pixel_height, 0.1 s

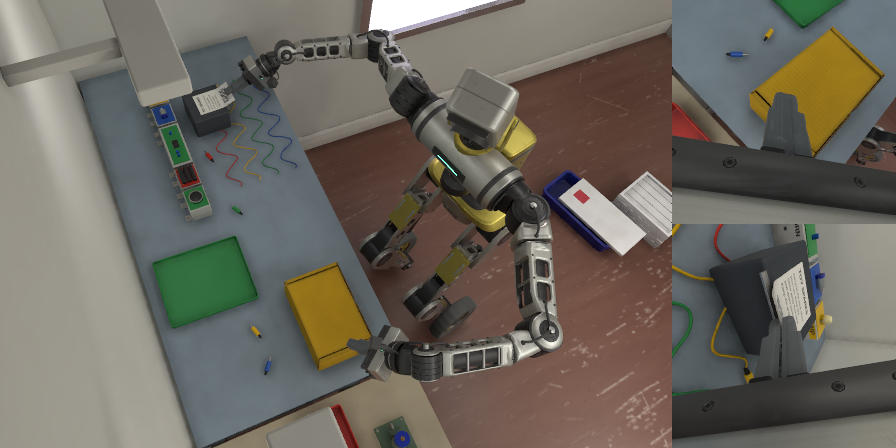R -235 1484 1241, -81 44 -39, -40 -90 -19, 0. L 124 1371 423, -66 65 38, 50 0 86, 0. Base. Camera 1575, 5 88 47, 100 -6 0

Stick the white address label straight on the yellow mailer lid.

R228090096 L353344204 B500500500
